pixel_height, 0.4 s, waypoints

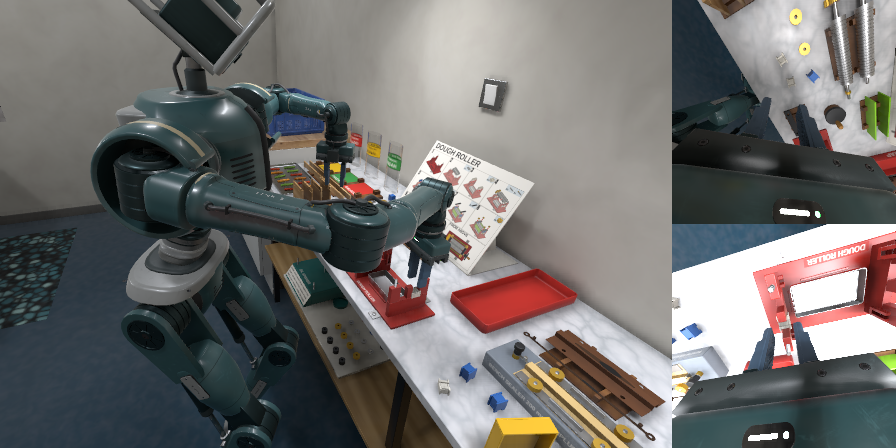R 209 495 670, -2 100 0, -41 -1 91, 27. L 14 420 1054, 1 100 0, 98 -1 -21, 36. Base. Camera 597, 2 48 88, 100 -4 0

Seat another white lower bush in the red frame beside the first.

R420265140500509500500 B500500500
